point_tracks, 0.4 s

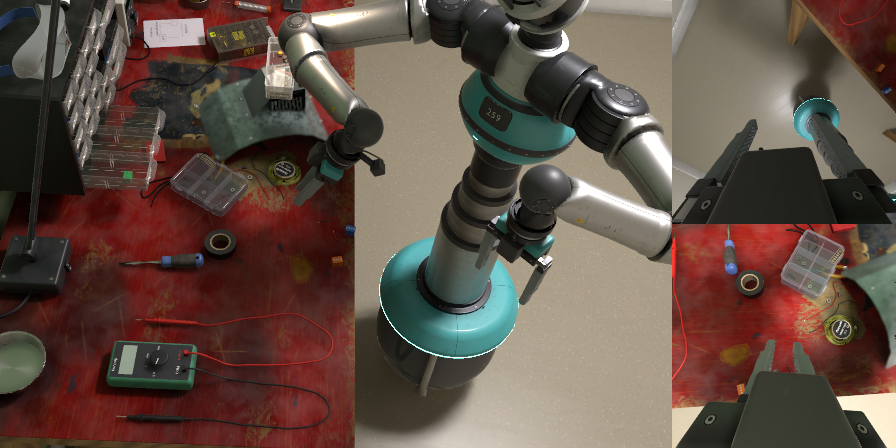R -68 -61 1520, -51 47 72, 15 -78 61, 26. L 272 90 1260, -8 61 79, -69 -60 39, 80. Camera 1274, 8 -61 -79
0: (331.3, 159.5, 1.434)
1: (298.1, 200.8, 1.506)
2: (302.1, 183.1, 1.534)
10: (522.5, 234.2, 1.165)
11: (478.7, 259.0, 1.279)
12: (526.6, 297.9, 1.240)

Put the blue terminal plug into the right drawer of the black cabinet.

0: (374.4, 176.4, 1.454)
1: (340.1, 215.7, 1.528)
2: (344.2, 198.0, 1.556)
10: (522.4, 234.4, 1.165)
11: (478.6, 259.1, 1.279)
12: (526.5, 298.0, 1.240)
